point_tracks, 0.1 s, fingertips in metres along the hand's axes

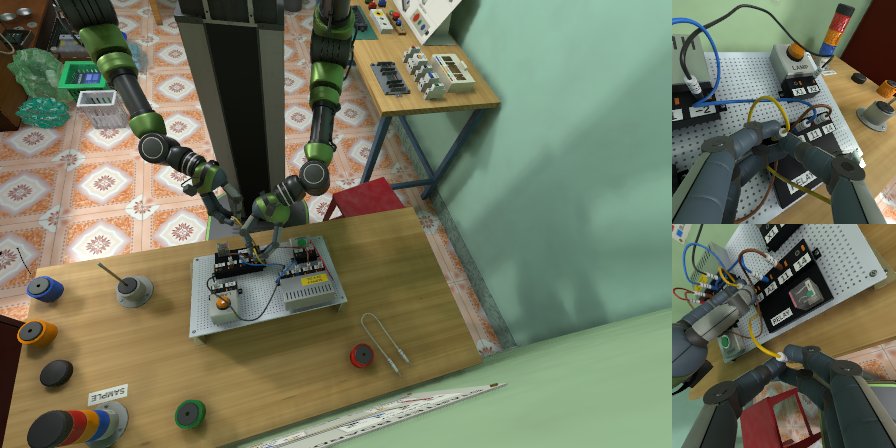R -265 -17 814, 44 83 34, -88 33 34, 0, tips 0 -7 145, 12 8 146, -12 0 143. L -198 71 759, -36 93 -2, -93 -36 -8, 0, tips 0 4 142, 12 -12 147, -12 -2 143. Base. Camera 801, 13 -50 -86
0: (206.3, 175.6, 0.773)
1: (236.0, 215.0, 0.811)
2: (230.1, 217.6, 0.818)
3 thumb: (0.000, -0.007, 0.145)
4 index: (0.012, 0.008, 0.146)
5 middle: (-0.012, 0.000, 0.143)
10: (271.6, 206.2, 0.762)
11: (249.4, 250.8, 0.759)
12: (257.3, 253.7, 0.760)
13 thumb: (0.000, 0.004, 0.142)
14 index: (0.012, -0.012, 0.147)
15 middle: (-0.012, -0.002, 0.143)
base: (0.000, 0.000, 0.000)

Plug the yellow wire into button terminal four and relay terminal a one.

0: (206.4, 175.7, 0.773)
1: (236.1, 215.2, 0.811)
2: (230.2, 217.7, 0.818)
3 thumb: (0.000, 0.006, 0.139)
4 index: (0.012, -0.013, 0.135)
5 middle: (-0.012, -0.005, 0.140)
10: (272.8, 203.1, 0.763)
11: (247.1, 246.2, 0.760)
12: (262.1, 251.8, 0.763)
13 thumb: (0.000, 0.020, 0.146)
14 index: (0.012, -0.016, 0.147)
15 middle: (-0.012, -0.018, 0.148)
